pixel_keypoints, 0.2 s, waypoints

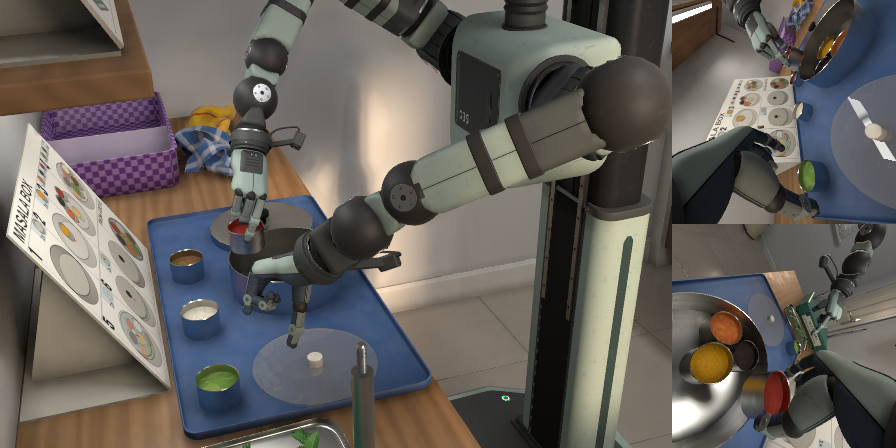R -140 4 1205, -25 89 38, 19 44 -88, 35, tips 13 6 104, 13 70 106, 5 38 53, -9 35 48. L -82 123 970, -28 91 31, 72 41 -55, 47, tips 12 2 105, 12 -80 105, 5 -36 63, -8 -34 55. Base. Camera 655, -4 -89 -44

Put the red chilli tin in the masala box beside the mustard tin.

R429404503412500498414518509t501513499i501488499m500500500r500501499 L459516500451663501417628498t500500500i500500500m500500499r500500500 B500499500
